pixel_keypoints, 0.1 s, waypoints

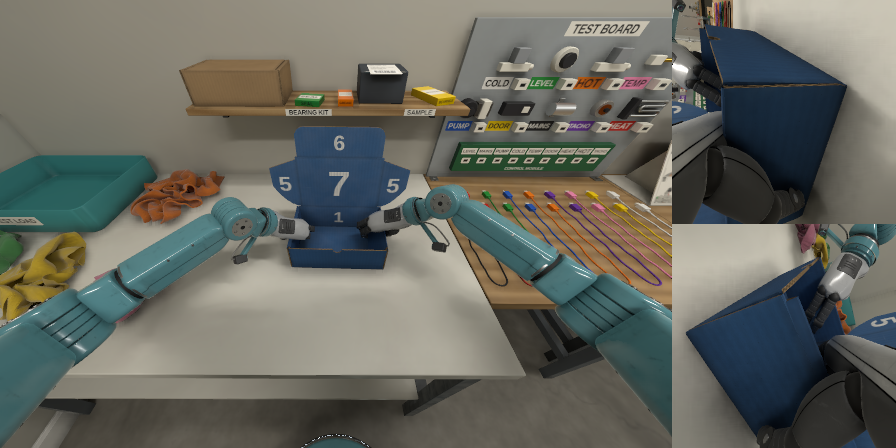R 112 29 634, -5 35 93, -100 -7 -3, 32, tips 15 27 123, 21 74 125, 4 73 124. L -109 24 642, -6 8 100, -100 -5 -6, 4, tips 15 -39 123, 21 -58 124, 5 -58 124. Base. Head 0 44. Camera 1287, 0 -72 -69

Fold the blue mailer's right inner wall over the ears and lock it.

R549493513544517510533515511t501508499i500492499m500496499 L456513515458515512463515512t503476489i499512495m500507497 B500500500 E503500
